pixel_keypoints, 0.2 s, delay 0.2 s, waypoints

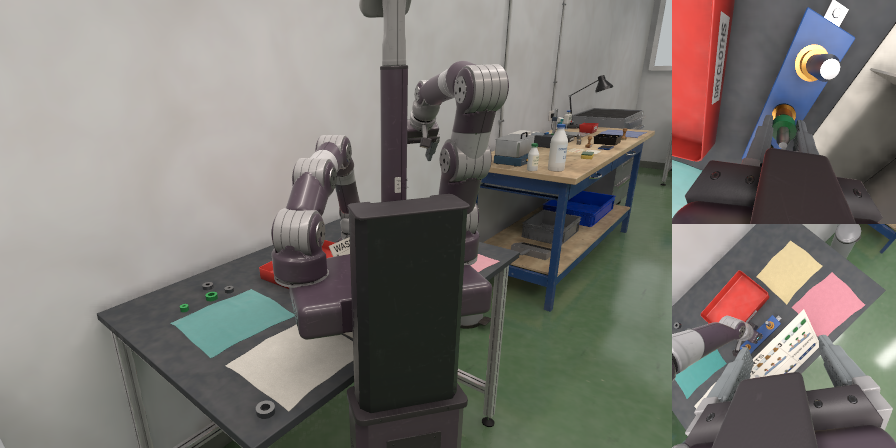R 224 -199 1376, -8 62 78, 98 -10 17, 94. L 56 168 1578, 3 94 34, 88 14 -46, 31. Base. Camera 761, -4 -94 -34

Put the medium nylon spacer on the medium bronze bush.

R583351500 L515527501521578503511575500 B501500499
